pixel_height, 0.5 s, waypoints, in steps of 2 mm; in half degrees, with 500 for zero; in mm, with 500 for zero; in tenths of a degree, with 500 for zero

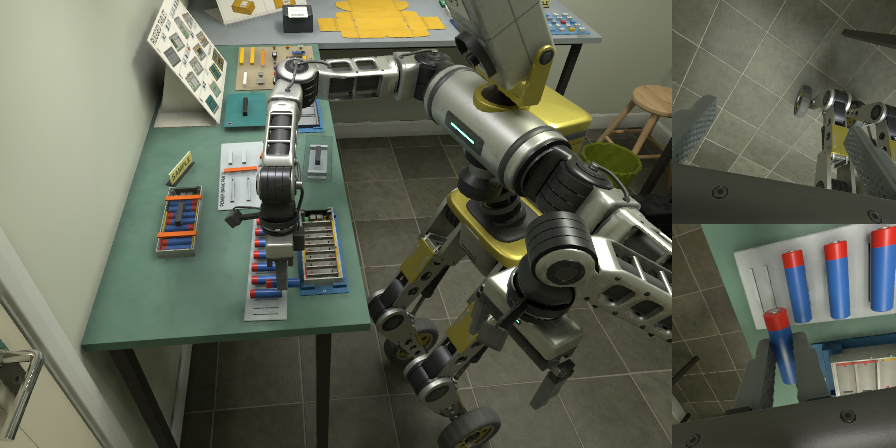R -86 734 627, 1 98 -18, -8 18 98, 17. L 238 564 350, 0 100 0, -46 0 89, 110. Base. Camera 1623, 2 68 73, 100 -2 0

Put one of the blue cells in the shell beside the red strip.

R321263438471497496483 L506359530 B500500500
